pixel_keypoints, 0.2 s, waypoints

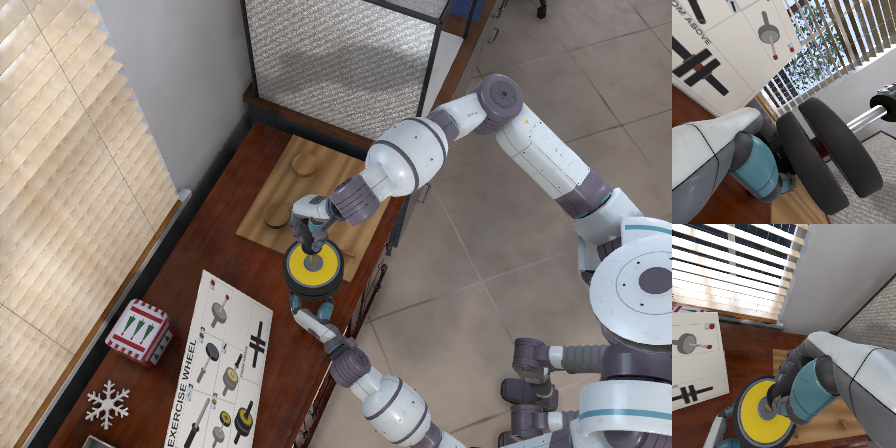R -62 38 1437, -4 65 76, -66 -59 47, 21, tips 22 37 153, 34 76 154, 8 80 154. L -60 160 1631, 8 -89 45, 100 8 -2, 27, tips 22 -34 153, 28 -81 154, 7 -81 154. Base. Camera 1599, 2 -46 -89

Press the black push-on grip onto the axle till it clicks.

R474475503477529506470519501t504538485i497483493m499480491 L473647500483586500472584500t505461485i501527489m499512496 B500500500
